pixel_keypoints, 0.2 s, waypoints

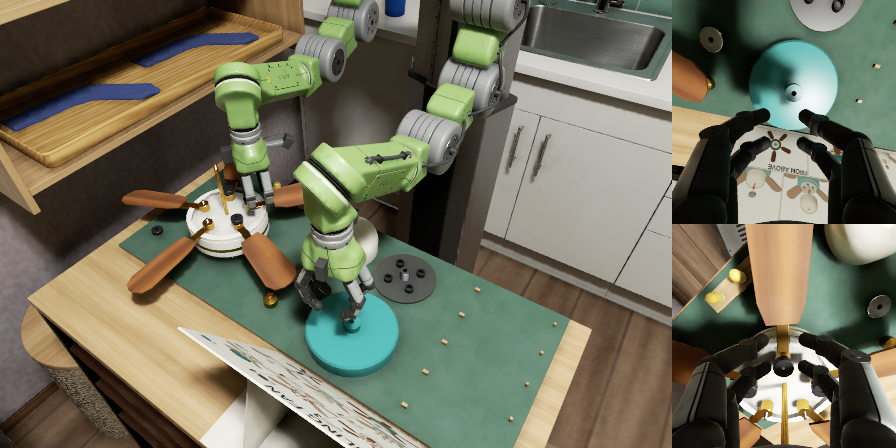R -167 -59 1048, 3 72 69, 32 65 -69, 32, tips 19 -24 146, 18 24 146, -18 25 147, -18 -24 146. L -1 125 806, 3 72 69, 91 26 -31, 31, tips 19 23 146, 18 -24 147, -18 -23 146, -18 24 147. Base. Camera 786, -3 -72 -69

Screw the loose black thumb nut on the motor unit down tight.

R411385506411447499427460512t500501500i500499500m500498500r500501500 L496537500514620499483604501i500500500m500500500r500500499
